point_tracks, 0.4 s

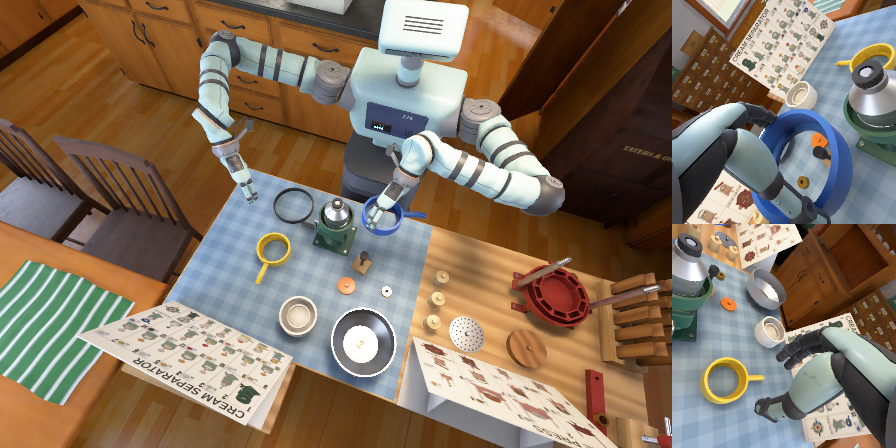R -240 -94 821, -3 47 88, 43 80 -41, 48, tips 13 9 104, 20 70 105, 5 70 105. L 125 -30 821, -3 47 88, 62 -69 38, 81, tips 13 22 97, 18 -97 100, 3 -98 100. Base. Camera 970, 3 -47 -88
0: (236.4, 160.1, 0.715)
1: (243.8, 179.5, 0.834)
2: (251.6, 198.2, 0.807)
3: (0.013, 0.009, 0.104)
4: (0.020, 0.070, 0.105)
5: (0.005, 0.070, 0.105)
10: (388.8, 186.8, 0.715)
11: (390.7, 199.9, 0.840)
12: (370.1, 224.5, 0.802)
13: (0.013, 0.022, 0.097)
14: (0.018, -0.097, 0.100)
15: (0.003, -0.098, 0.100)
base: (0.000, 0.000, 0.000)

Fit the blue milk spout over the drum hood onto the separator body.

0: (236.3, 160.1, 0.715)
1: (243.8, 179.5, 0.834)
2: (251.5, 198.2, 0.807)
10: (354.2, 166.7, 0.708)
11: (364.8, 185.9, 0.829)
12: (335.5, 203.7, 0.799)
13: (0.013, 0.002, 0.105)
14: (0.016, -0.077, 0.105)
15: (0.003, -0.088, 0.102)
